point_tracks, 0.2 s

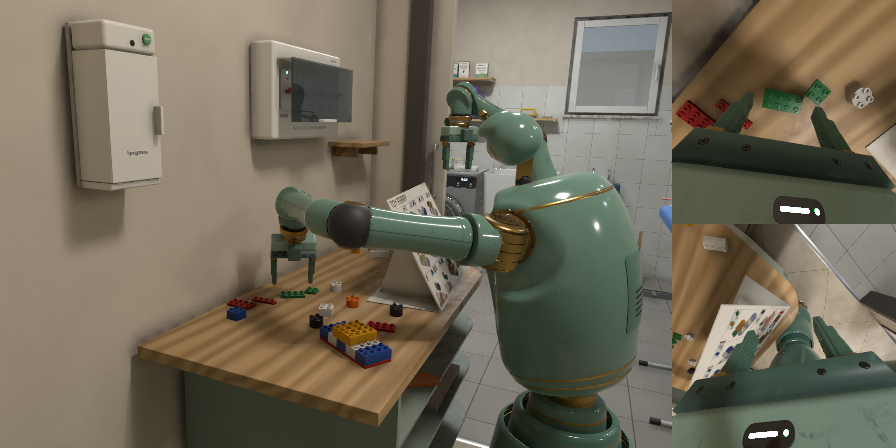R 380 -183 1632, -2 98 19, 90 -7 43, 77. L -112 141 1344, -6 90 44, 99 -1 15, 82. Base. Camera 1276, 2 -98 -20
0: (458.9, 125.6, 1.609)
1: (443.7, 164.7, 1.611)
2: (468.5, 164.2, 1.653)
10: (292.6, 236.2, 1.291)
11: (311.0, 277.0, 1.351)
12: (271.7, 277.9, 1.336)
base: (0.000, 0.000, 0.000)

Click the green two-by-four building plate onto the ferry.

0: (458.9, 125.5, 1.609)
1: (443.8, 164.7, 1.611)
2: (468.6, 164.2, 1.653)
10: (292.3, 231.8, 1.312)
11: (311.0, 276.1, 1.351)
12: (271.6, 276.8, 1.336)
